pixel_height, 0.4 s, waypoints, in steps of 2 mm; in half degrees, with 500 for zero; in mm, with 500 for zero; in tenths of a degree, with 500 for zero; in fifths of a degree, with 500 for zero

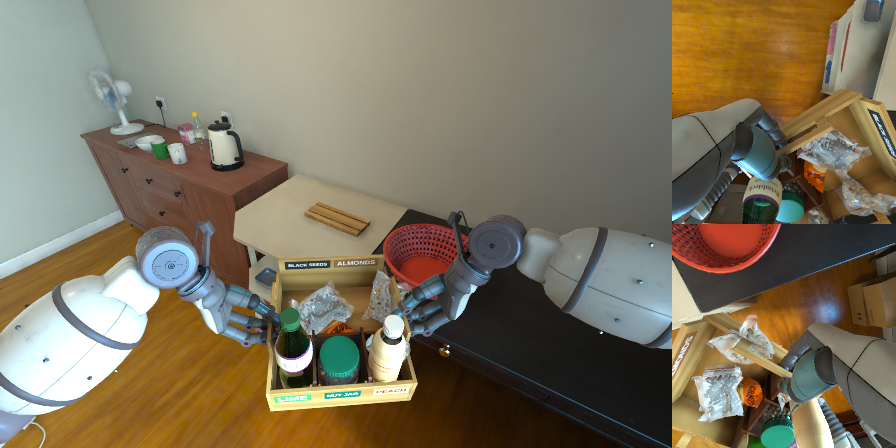R 136 538 412, -88 48 -9, 48 88 2, 4, tips 20 52 151, 29 75 154, 5 78 154. L -130 535 394, 88 47 6, 47 -88 4, 6, tips 20 -49 152, 28 -74 153, 4 -76 153. Base. Head 8 36. Camera 1541, 0 59 81, 100 0 0

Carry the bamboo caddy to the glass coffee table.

R402312505500501501496t506525489i500479491m501487495 L270319506500500499495t503477491i501521491m501513494 B502501507
